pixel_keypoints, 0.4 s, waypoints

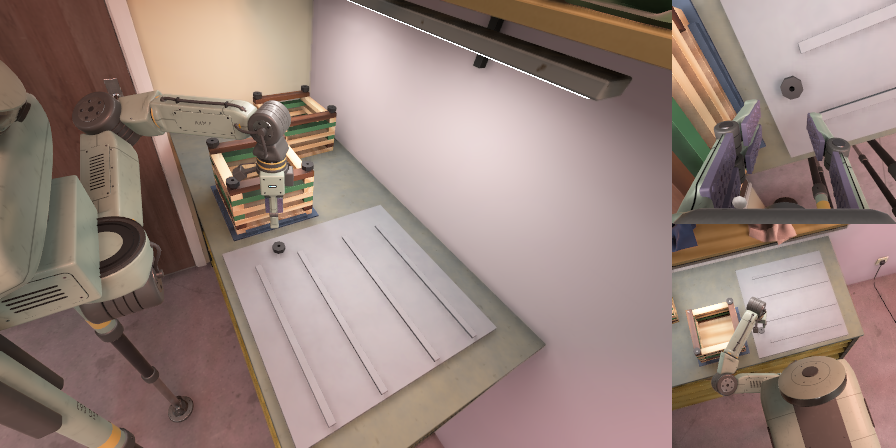R -156 -25 783, -10 71 69, 14 70 -70, 45. Base. Camera 674, 10 -72 -69

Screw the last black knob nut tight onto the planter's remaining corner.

R440467562438506551446531560 B500500500
